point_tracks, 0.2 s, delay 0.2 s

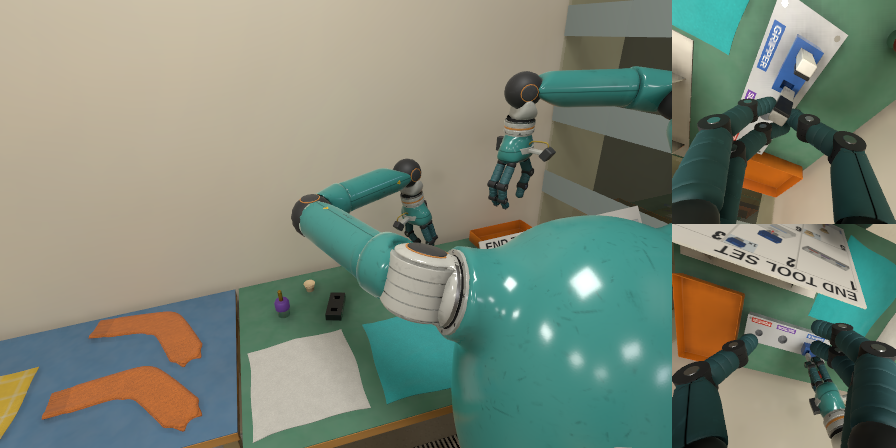R 401 -63 910, 9 88 46, -82 33 -47, 52, tips 0 -35 145, 12 35 147, -12 34 146. L 245 66 1118, 28 84 47, -60 -23 76, 1, tips 0 10 144, 12 -15 147, -12 -1 143. Base. Camera 1535, -10 -88 -46
0: (515.9, 144.4, 0.855)
1: (519.2, 190.7, 0.927)
2: (499.9, 200.1, 0.893)
3: (0.000, -0.035, 0.145)
4: (0.012, 0.035, 0.147)
5: (-0.012, 0.034, 0.146)
10: (414.1, 210.2, 1.062)
11: (419.2, 245.4, 1.126)
12: (424.8, 247.4, 1.110)
13: (0.000, 0.010, 0.144)
14: (0.012, -0.015, 0.147)
15: (-0.012, -0.001, 0.143)
base: (0.000, 0.000, 0.000)

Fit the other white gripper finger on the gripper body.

0: (515.9, 144.4, 0.855)
1: (519.2, 190.7, 0.927)
2: (499.8, 200.2, 0.893)
5: (-0.012, 0.034, 0.147)
10: (413.0, 209.0, 1.072)
11: (418.8, 245.9, 1.128)
12: (424.4, 247.4, 1.113)
13: (0.000, -0.002, 0.139)
14: (0.012, 0.003, 0.140)
15: (-0.012, 0.001, 0.142)
